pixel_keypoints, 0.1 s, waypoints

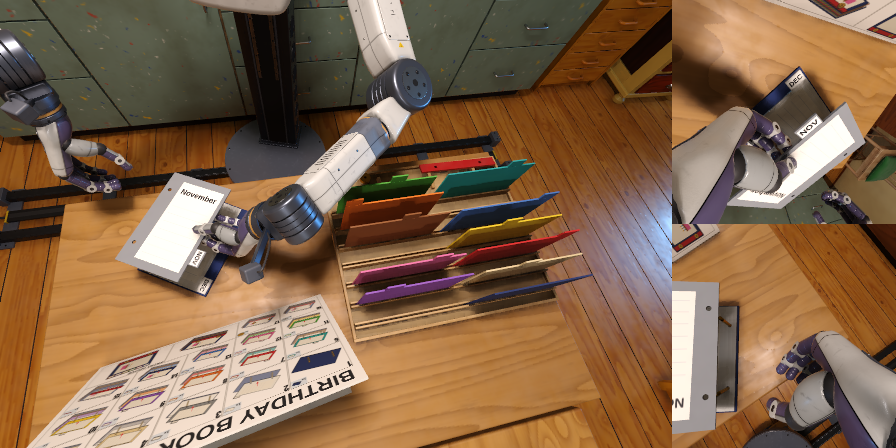R -430 -97 610, 54 24 81, -63 75 20, 31, tips 15 24 124, 21 70 125, 4 70 125, -13 71 121, -27 73 109. L -253 11 577, -95 -24 18, -1 -58 -82, 0, tips 19 -44 122, 23 -57 124, 4 -55 122, -13 -57 122, -27 -60 109. Base. Camera 656, 8 -39 -92

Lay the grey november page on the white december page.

R204386500289413501278439499t500500500i500500500l499500500 L424535533366508532370517531t502476487i497512495m500509495r500500500l500500500 B500500500
